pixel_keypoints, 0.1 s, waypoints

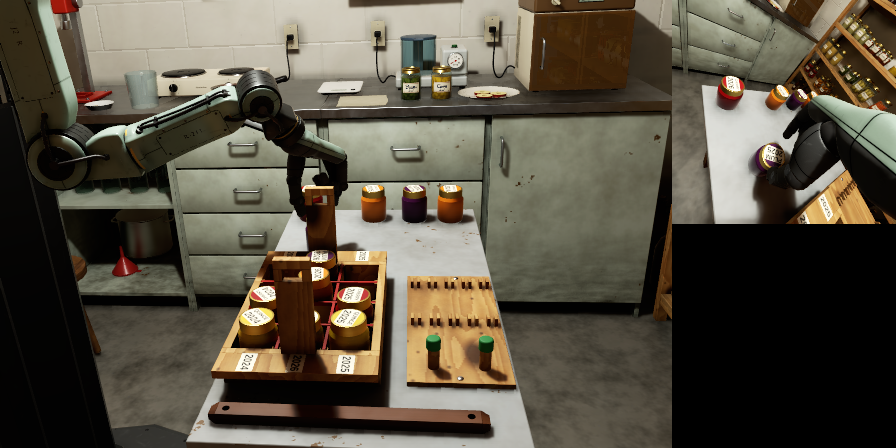R -35 -42 1222, 5 92 38, 78 -27 56, 37, tips 20 17 148, 19 95 150, 8 52 89, -13 49 79. Base. Camera 531, -5 -92 -38

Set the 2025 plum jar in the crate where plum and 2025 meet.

R477396508470488509491478506t500502500i500498500m500500499r500500500 B500500500
